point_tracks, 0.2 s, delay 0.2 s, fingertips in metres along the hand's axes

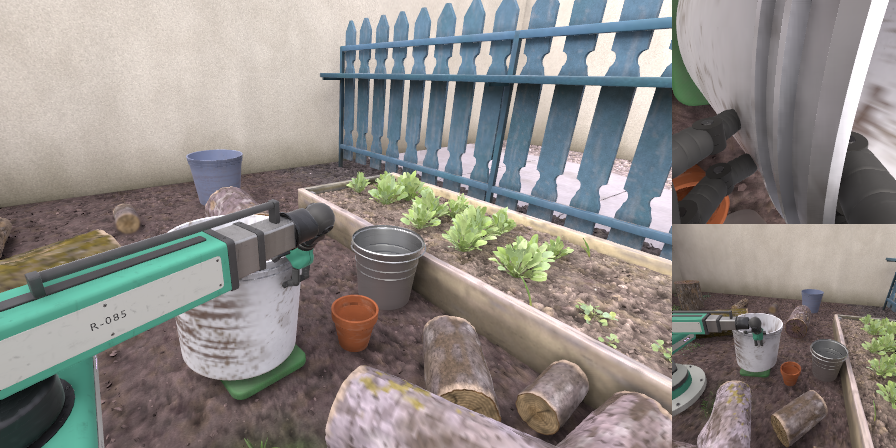R -145 131 1011, -43 58 69, -58 -76 28, 5, tips 18 -34 145, 18 -13 138, -18 -5 142, -18 -28 145. Camera 849, 1 -92 -38
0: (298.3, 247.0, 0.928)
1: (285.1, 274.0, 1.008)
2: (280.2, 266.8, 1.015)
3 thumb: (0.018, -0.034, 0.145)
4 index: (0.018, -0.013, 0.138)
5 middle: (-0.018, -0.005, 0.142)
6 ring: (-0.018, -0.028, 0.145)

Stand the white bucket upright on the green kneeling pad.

0: (300.3, 247.8, 0.926)
1: (284.5, 272.5, 1.007)
2: (280.8, 266.4, 1.012)
3 thumb: (0.018, -0.015, 0.141)
4 index: (0.018, -0.040, 0.104)
5 middle: (-0.019, -0.014, 0.137)
6 ring: (-0.019, 0.003, 0.133)
